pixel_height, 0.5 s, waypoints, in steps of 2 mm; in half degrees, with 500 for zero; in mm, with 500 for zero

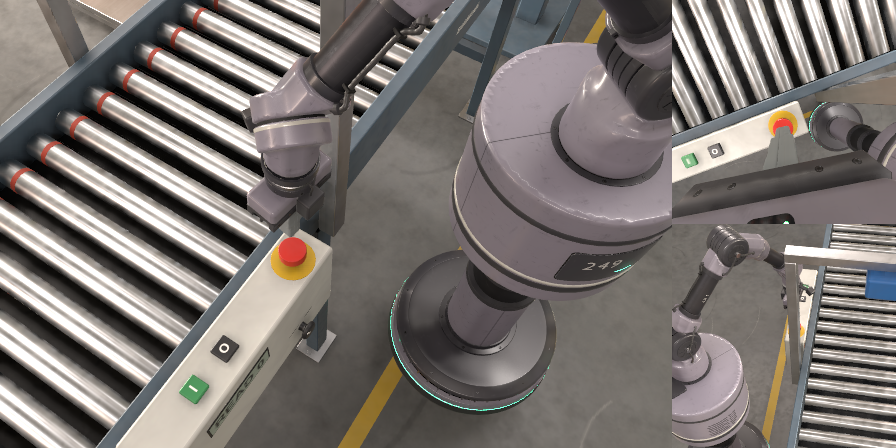R -46 764 441, -5 100 8, 65 -3 76, 0. Camera 1726, 2 86 50, 100 -3 0

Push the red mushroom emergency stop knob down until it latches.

R291245453500496501501
